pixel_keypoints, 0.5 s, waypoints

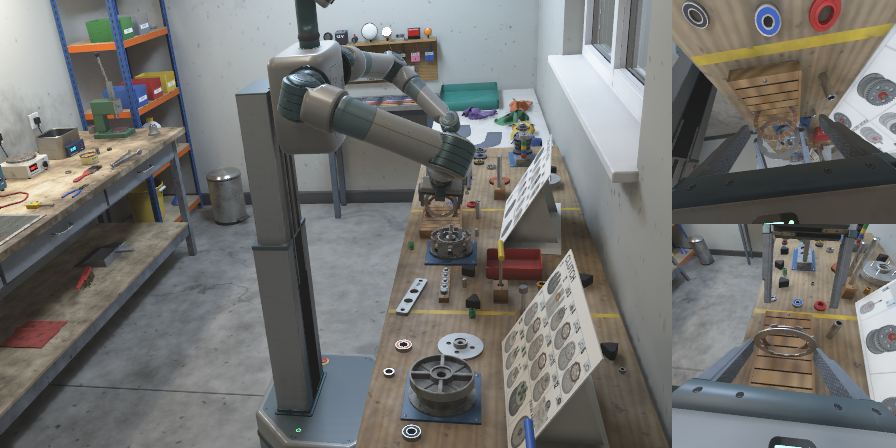R 357 -70 2210, 14 36 92, 98 8 -18, 111. L 401 -133 2298, -8 94 -35, 98 0 -22, 128. Base. Camera 953, -10 -91 -40

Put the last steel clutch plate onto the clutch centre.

R606427485588439487618464483 L605412495626457495584458495 B500500500
